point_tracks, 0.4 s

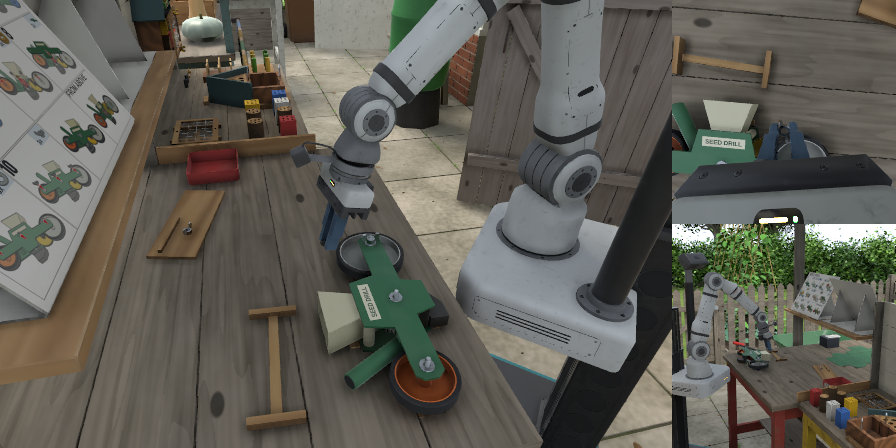R -12 26 760, -26 84 47, -38 -54 75, 15. Base. Camera 568, 0 -82 -57
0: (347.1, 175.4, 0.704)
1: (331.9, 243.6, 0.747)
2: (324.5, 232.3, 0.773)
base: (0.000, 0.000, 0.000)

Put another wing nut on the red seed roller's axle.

0: (402.1, 196.7, 0.647)
1: (379.3, 265.5, 0.698)
2: (374.6, 257.8, 0.713)
